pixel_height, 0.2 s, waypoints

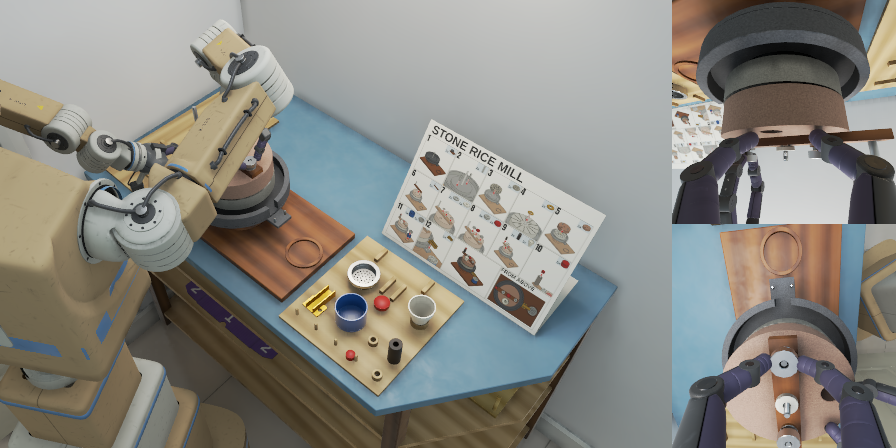R -187 1007 1030, 4 100 2, -75 4 -66, 22, tips 0 -19 146, 0 19 145. L -298 1030 1034, 70 58 42, -52 0 85, 50, tips 0 33 146, 0 -33 147. Base. Camera 1229, 0 77 64, 100 0 0

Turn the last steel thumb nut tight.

R249159223502555501486t500523490i500469484 L200165198500500500501t500500500i500500501 B500500500
